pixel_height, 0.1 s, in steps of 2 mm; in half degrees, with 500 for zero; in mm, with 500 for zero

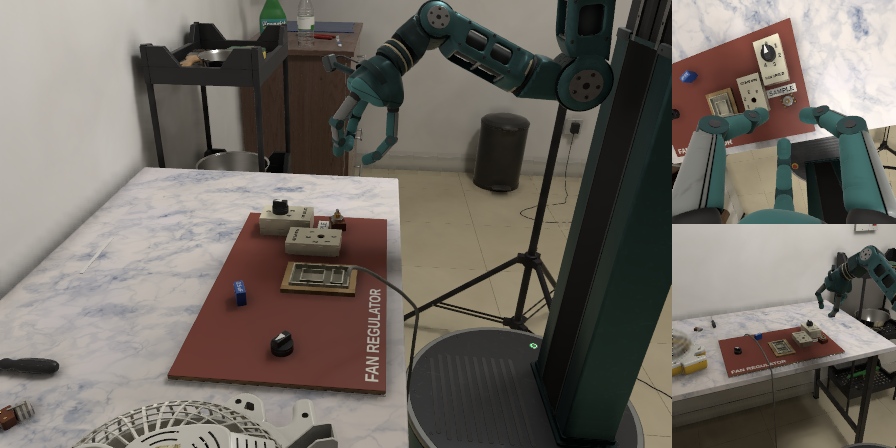R 32 321 883, -33 94 -3, 73 28 63, 42, tips 0 -29 152, 25 15 152, -25 15 152. Camera 1186, 1 47 88, 100 -1 0

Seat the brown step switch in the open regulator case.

R351160421500500500501t500500500i500500500m500500500
